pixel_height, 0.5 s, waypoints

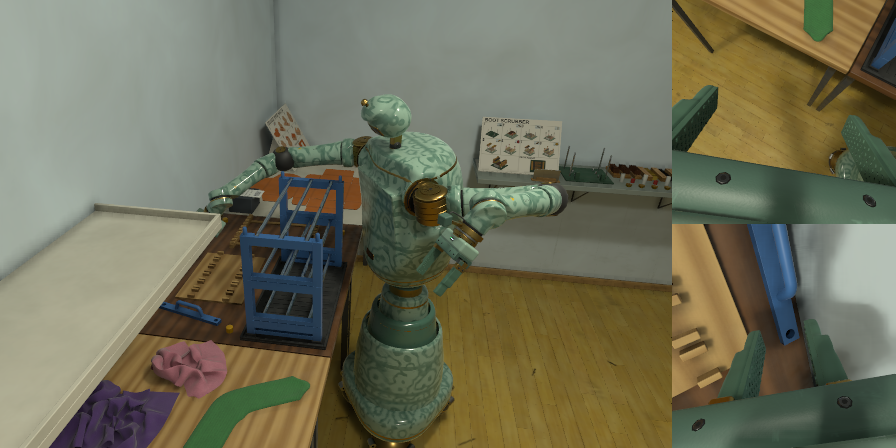R -495 927 1651, -49 87 8, -86 -49 14, 36. L 236 662 1014, -59 78 -22, -17 15 97, 110. Base. Camera 1004, 1 46 89, 100 -2 0

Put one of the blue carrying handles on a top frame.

R193244083503500517486 L430278342500501500500 B500500499
